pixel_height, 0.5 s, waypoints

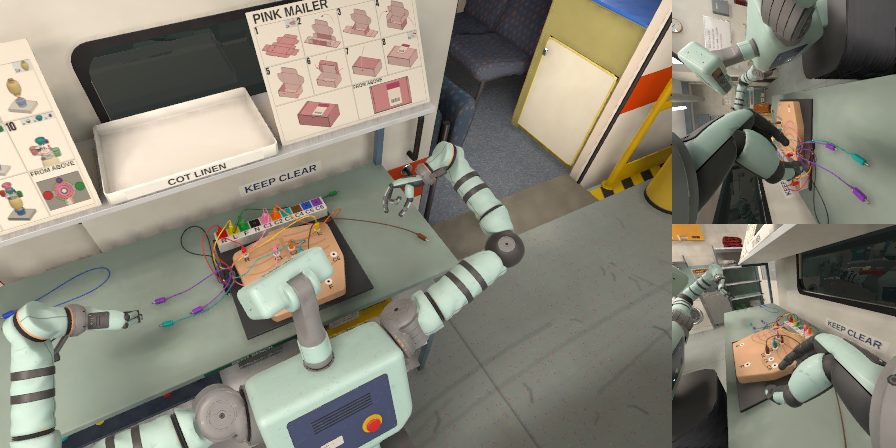R 144 898 803, -28 64 -71, -93 0 36, 16, tips 13 19 104, 13 59 105, 5 37 62. L -489 901 490, 4 79 61, -100 4 1, 16, tips 13 -19 104, 13 -59 105, 6 -37 62. Base. Camera 1096, -1 76 65, 100 2 0

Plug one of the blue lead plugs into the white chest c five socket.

R392210199500500500501t500500500i500501500m500500500 L113281213549474466501t500500500i500499500m500500500 B500500500
